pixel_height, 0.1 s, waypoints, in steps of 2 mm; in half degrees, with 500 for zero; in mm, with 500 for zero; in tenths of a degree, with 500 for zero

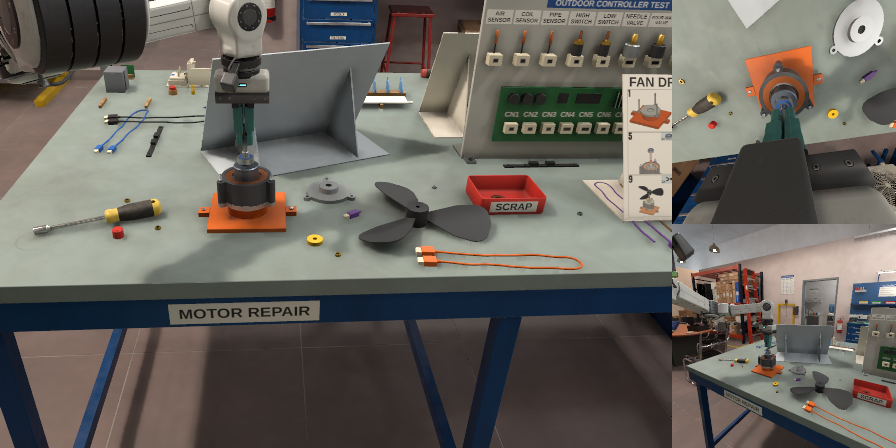R -154 434 1047, 1 100 0, 100 -1 9, 8. Base. Camera 1479, 2 51 86, 100 -4 0

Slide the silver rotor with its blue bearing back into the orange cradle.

R244138521500500500493 B500500500
